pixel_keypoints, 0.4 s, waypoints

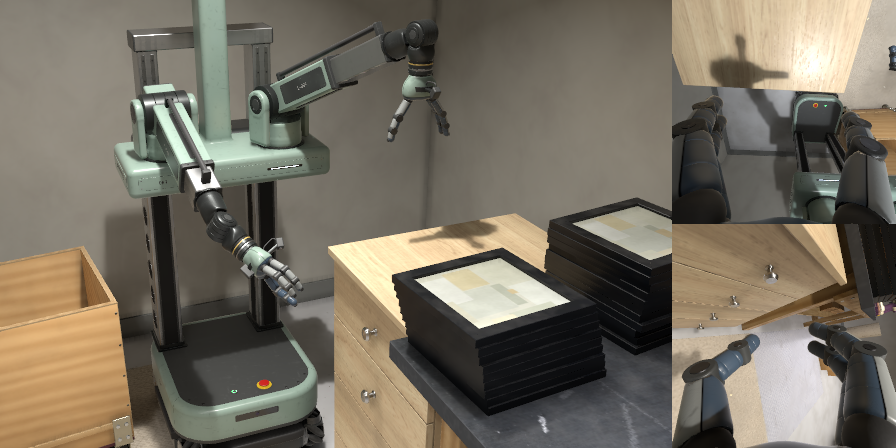R -101 167 1836, 72 65 -24, 12 -46 -88, 54, tips 0 -36 145, 12 35 146, -12 35 146. L 205 -227 1947, 0 92 39, -92 16 -35, 126, tips 0 75 145, 12 -74 147, -12 -74 147. Camera 1023, 0 -92 -40

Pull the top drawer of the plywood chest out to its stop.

R469602510504659507511632509t500497500i500503500m500503500 L582292500554368500606358500
